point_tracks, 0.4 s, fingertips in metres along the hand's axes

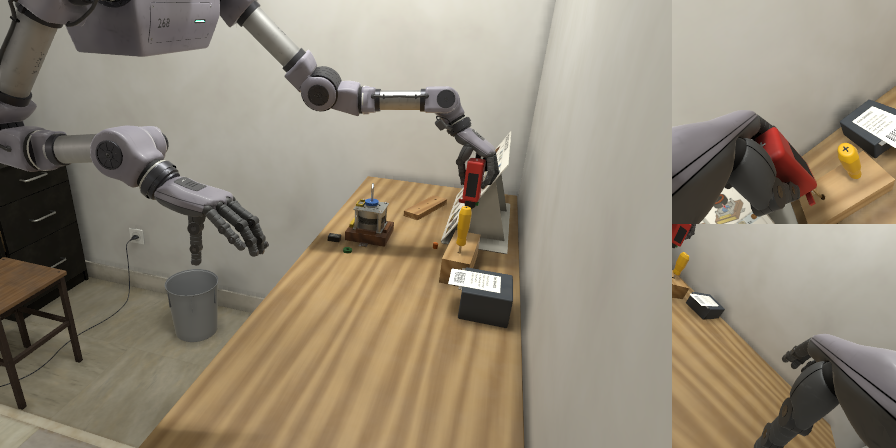R -174 44 794, 28 93 22, 94 -21 -28, 96, tips 15 -12 123, 26 105 124, 5 106 125, -16 106 122, -40 102 103. L 363 -109 1293, -4 95 32, -92 -16 37, 35, tips 13 -18 123, 22 -68 125, 5 -68 124, -12 -43 56, -28 -40 51. Base. Camera 658, 3 -91 -41
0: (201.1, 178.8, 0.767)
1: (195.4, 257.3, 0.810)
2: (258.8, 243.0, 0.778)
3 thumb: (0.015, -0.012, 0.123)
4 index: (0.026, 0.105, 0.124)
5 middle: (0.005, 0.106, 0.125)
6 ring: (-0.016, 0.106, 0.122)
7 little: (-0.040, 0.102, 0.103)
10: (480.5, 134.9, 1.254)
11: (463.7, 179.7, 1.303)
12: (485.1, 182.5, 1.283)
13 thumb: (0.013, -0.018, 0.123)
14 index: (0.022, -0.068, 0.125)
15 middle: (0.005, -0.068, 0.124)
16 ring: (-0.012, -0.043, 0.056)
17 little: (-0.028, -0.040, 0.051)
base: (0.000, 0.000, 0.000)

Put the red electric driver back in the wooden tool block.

0: (201.3, 178.7, 0.767)
1: (195.6, 257.2, 0.810)
2: (259.0, 242.9, 0.778)
10: (480.2, 137.4, 1.257)
11: (466.4, 182.4, 1.303)
12: (481.9, 184.4, 1.288)
13 thumb: (0.025, -0.080, 0.087)
14 index: (0.020, -0.039, 0.113)
15 middle: (0.005, -0.039, 0.109)
17 little: (-0.027, -0.040, 0.052)
